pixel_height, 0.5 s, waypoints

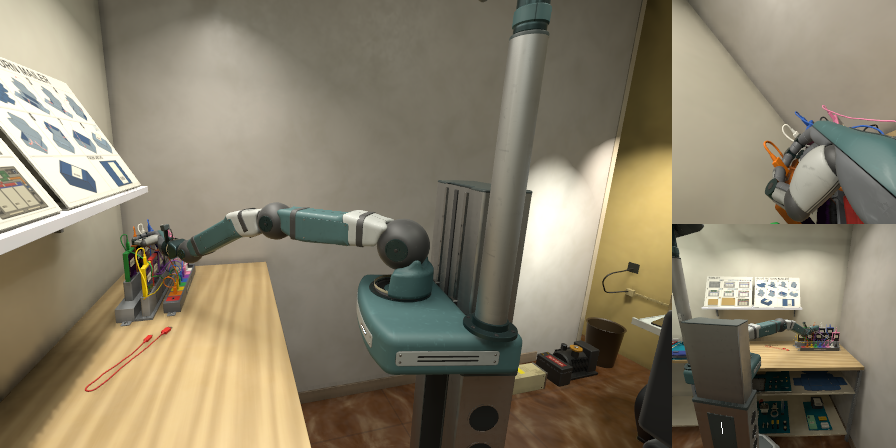R -676 298 1069, -98 8 -19, -20 -11 97, 0, tips 23 37 105, 19 57 108, 7 45 63. Base. Camera 501, 1 20 98, 100 -3 0

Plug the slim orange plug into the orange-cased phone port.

R131243191499500499500t498520488i504479486m500500500 B500500500
